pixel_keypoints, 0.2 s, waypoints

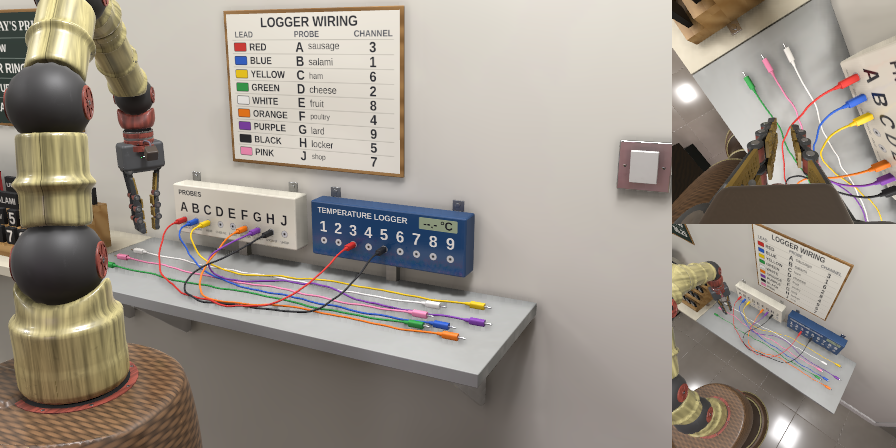R -418 -5 1633, 3 96 28, 83 -18 53, 22. Base. Camera 549, -3 -96 -28

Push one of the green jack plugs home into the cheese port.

R272445520270525516285518523 B500500500
